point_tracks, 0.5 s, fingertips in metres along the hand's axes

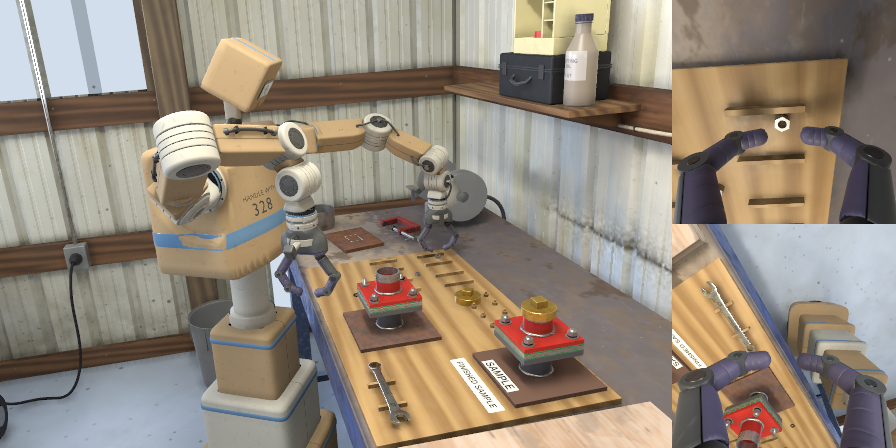R -53 143 1161, 7 95 32, -95 -4 32, 24, tips 0 -21 130, 0 20 130. L 330 87 1893, 7 95 32, 98 -12 15, 31, tips 0 24 130, 0 -24 131. Base. Camera 740, -7 -95 -32
0: (302.8, 238.6, 1.122)
1: (318.6, 296.3, 1.154)
2: (297.7, 294.5, 1.168)
3 thumb: (0.000, -0.021, 0.130)
4 index: (0.000, 0.020, 0.130)
10: (437.0, 214.6, 1.855)
11: (445.0, 248.9, 1.897)
12: (429.9, 251.0, 1.889)
13 thumb: (0.000, 0.024, 0.130)
14 index: (0.000, -0.024, 0.131)
base: (0.000, 0.000, 0.000)

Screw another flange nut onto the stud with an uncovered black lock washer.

0: (302.9, 238.6, 1.122)
1: (318.7, 296.3, 1.154)
2: (297.7, 294.6, 1.168)
10: (436.5, 221.9, 1.862)
11: (444.5, 256.0, 1.904)
12: (429.3, 258.0, 1.896)
